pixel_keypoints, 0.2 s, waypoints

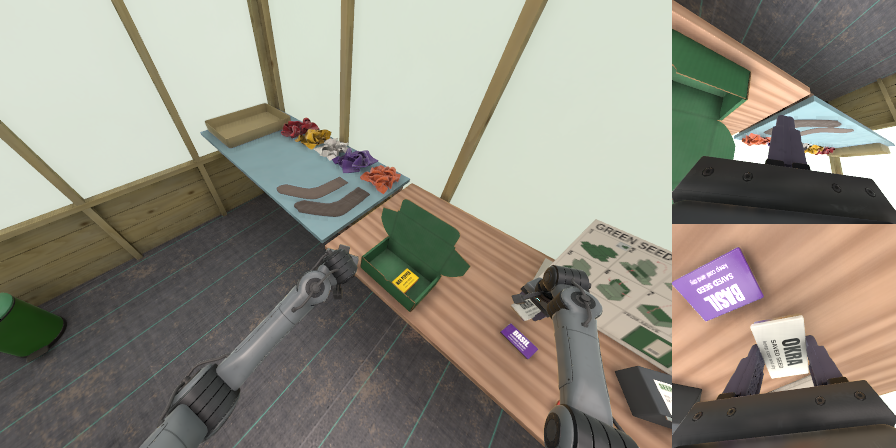R 629 272 752, 20 61 77, -33 -70 64, 55. L 19 110 769, 5 3 100, -96 -27 6, 0. Base. Camera 801, 0 -68 -74

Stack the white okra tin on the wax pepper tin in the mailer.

R709599494699634498682608490 L504555501 B500500500
